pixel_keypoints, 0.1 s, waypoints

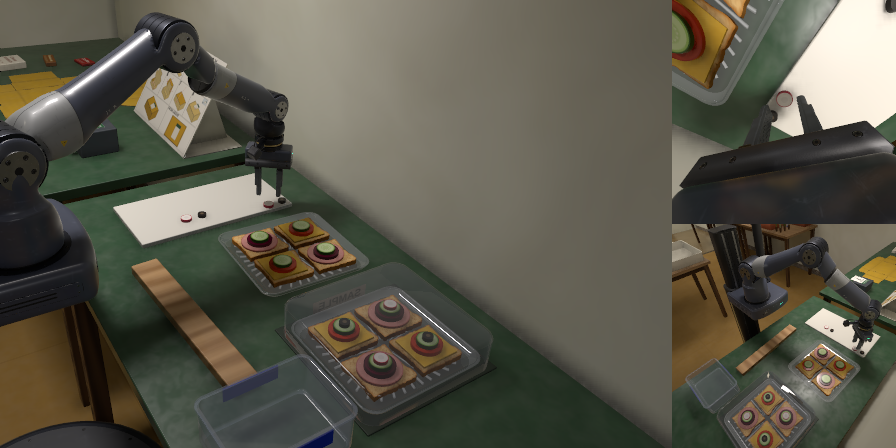R -170 -85 1570, -7 86 51, -100 -8 0, 38. Base. Camera 1599, 6 -86 -51

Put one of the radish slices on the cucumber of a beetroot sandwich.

R433397508444462508421459508 B500500500
